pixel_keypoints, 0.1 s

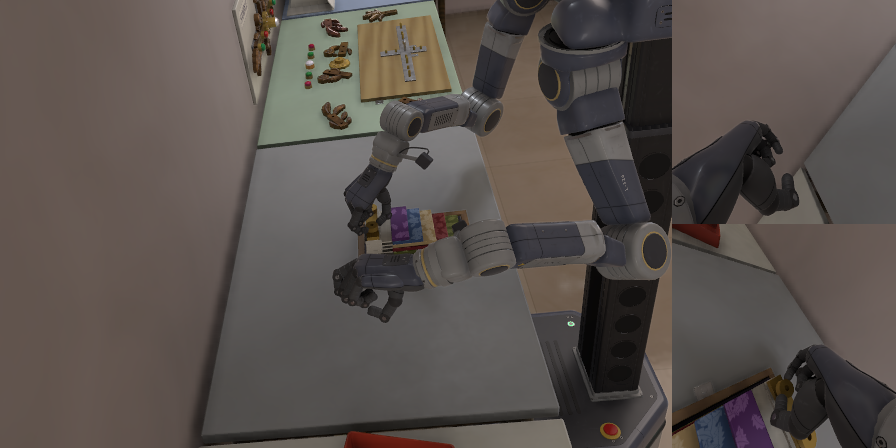R 77 12 1440, 14 79 60, -82 43 -38, 12, tips 17 28 106, 17 65 108, 7 45 63, -10 42 56, -22 41 51. L 31 134 1073, -42 78 47, 88 48 -1, 18, tips 17 -24 107, 17 -70 108, 6 -44 74, -10 -40 66, -21 -39 60. Base. Camera 944, -14 -79 -60

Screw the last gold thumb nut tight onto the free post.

R529437500540506496530509504t500506497i501492496m500500500r499501500l500500500 L553540500530635500507616500t500500500i500500499m500500499r500500500l500500500 B500500500
